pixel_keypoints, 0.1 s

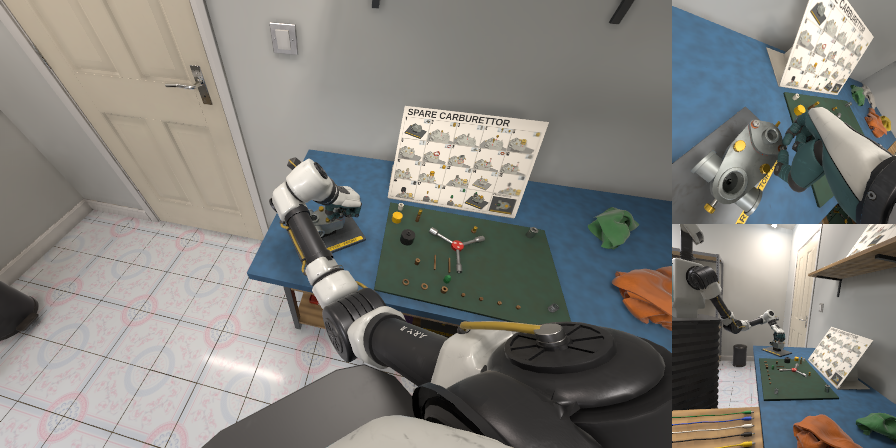R 15 -21 799, -1 66 75, 81 -43 39, 1, tips 17 35 106, 18 58 108, 6 43 72, -10 40 64, -21 39 58. Base. Head -26 49. Camera 694, 0 -65 -76

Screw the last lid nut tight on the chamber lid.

R505440501503490502505486500t501502500i500497500m499500503r500500502l501500502 B500500500 E501500
